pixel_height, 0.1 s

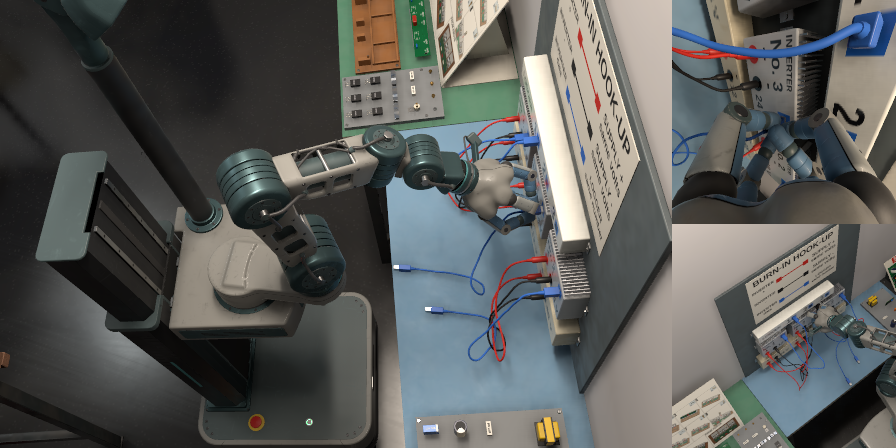R 187 1121 626, 75 66 -1, 46 -53 -71, 0, tips 0 -19 154, 3 0 147, 0 -13 134, -19 0 154. Base. Camera 1377, -14 87 48, 99 16 0

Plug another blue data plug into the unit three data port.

R536205256500500499500t501522487i483500485m500505506r533493476
